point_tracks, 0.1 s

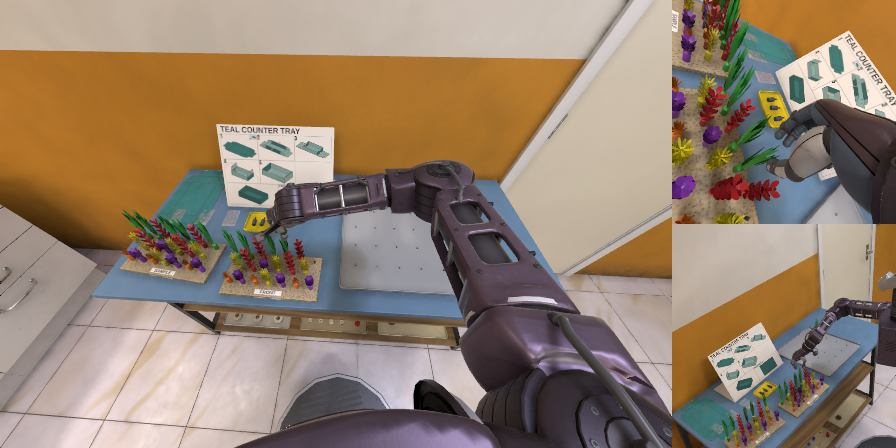R -149 24 608, 0 64 77, -59 -62 52, 24, tips 12 21 105, 20 58 105, 5 58 105, -9 36 47, -18 35 43. Base. Head -12 50. Camera 647, 0 -64 -77
0: (270.3, 200.1, 0.516)
1: (283.8, 237.2, 0.597)
2: (276.3, 226.8, 0.620)
3: (0.012, 0.021, 0.105)
4: (0.020, 0.058, 0.105)
5: (0.005, 0.058, 0.105)
6: (-0.009, 0.036, 0.047)
7: (-0.018, 0.035, 0.043)
base: (0.000, 0.000, 0.000)
head: (-0.203, 0.872)

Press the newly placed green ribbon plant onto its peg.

0: (269.1, 195.6, 0.504)
1: (281.6, 232.1, 0.589)
2: (276.8, 225.5, 0.603)
3: (0.013, 0.030, 0.103)
4: (0.020, 0.052, 0.105)
5: (0.005, 0.051, 0.104)
6: (-0.009, 0.034, 0.055)
7: (-0.018, 0.033, 0.049)
